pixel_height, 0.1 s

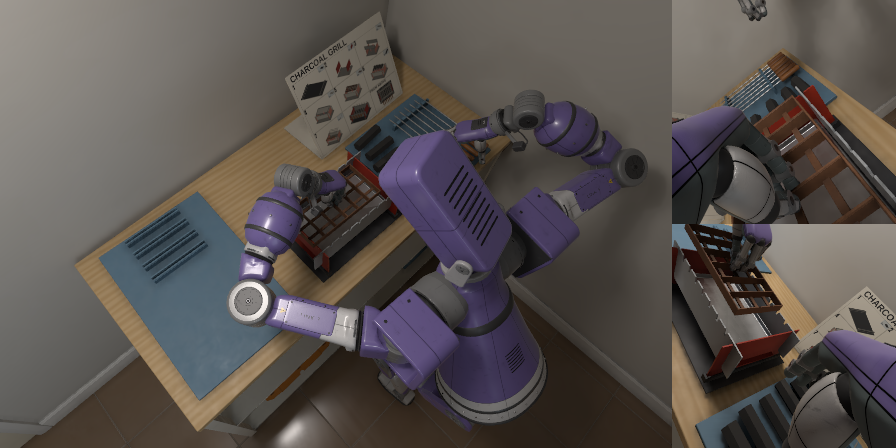R 351 970 711, 0 100 0, -97 0 26, 96, tips 16 -12 123, 21 106 124, 4 106 126, -12 107 122. L 4 1040 603, 0 100 0, -77 0 -64, 0, tips 16 -41 124, 23 -54 125, 7 -53 125, -10 -43 55. Base. Camera 1222, 1 89 46, 100 -1 0

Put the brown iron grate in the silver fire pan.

R460155252500500500499t500500500i500500500m500499500r500499500 L332201184500500500501t502478490i498511496m498511494r500500500 B505477512
